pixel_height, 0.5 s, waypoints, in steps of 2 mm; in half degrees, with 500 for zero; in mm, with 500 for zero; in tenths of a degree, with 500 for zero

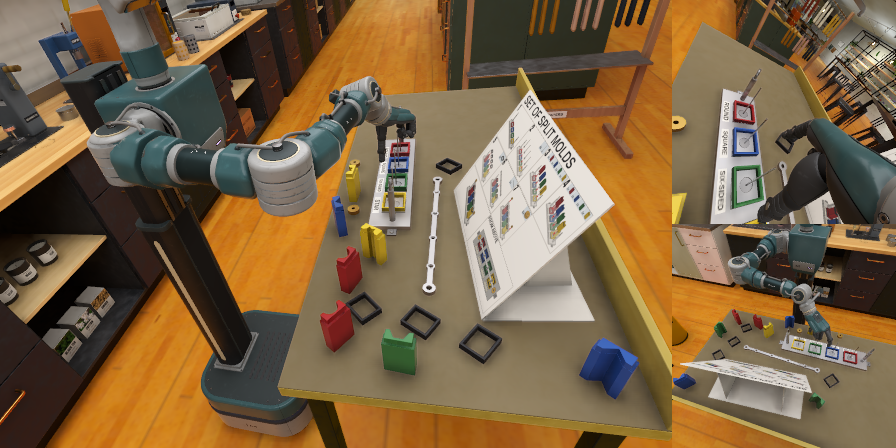R 86 491 909, 9 99 10, 68 -14 72, 96, tips 15 -12 123, 24 101 126, 7 106 125, -10 40 66, -21 39 60. Base. Camera 1481, -9 62 78, 99 14 0

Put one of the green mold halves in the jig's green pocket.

R394143506501500500476t500518502i500491499m500485500r500500500l500500500
